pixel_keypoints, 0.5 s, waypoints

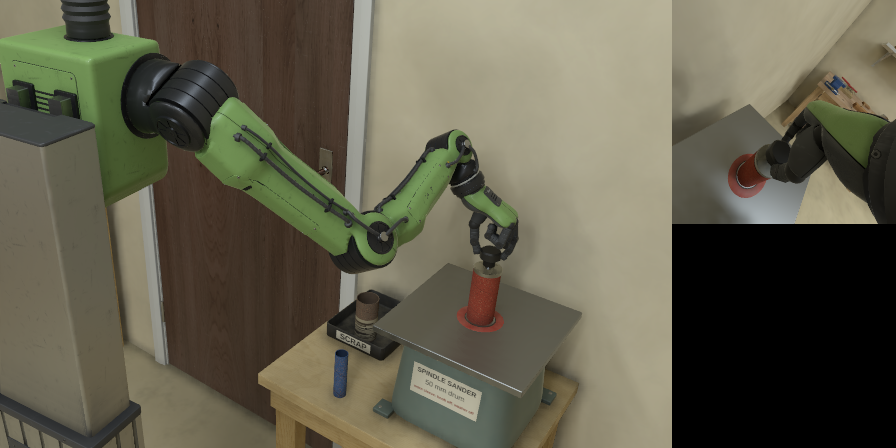R 303 52 1363, -4 89 46, 93 20 -31, 23, tips 15 20 124, 15 71 125, 7 45 63, -10 43 56. Base. Camera 1057, 4 -89 -46

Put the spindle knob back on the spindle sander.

R657465488647536501659543500t501514497i502485497m500500500r500500500 B500500500
